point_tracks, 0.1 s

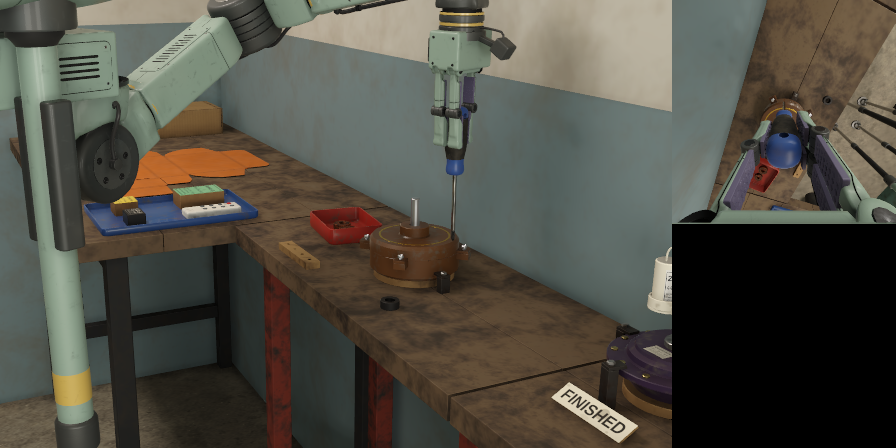R 177 -134 1315, 0 96 29, -68 21 -70, 31. Base. Camera 1282, 0 -96 -28
0: (459.4, 48.2, 1.280)
1: (466.0, 128.9, 1.333)
2: (445.7, 133.7, 1.297)
base: (0.000, 0.000, 0.000)

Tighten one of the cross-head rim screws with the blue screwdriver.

0: (461.1, 46.9, 1.282)
1: (464.5, 127.8, 1.333)
2: (450.4, 132.1, 1.301)
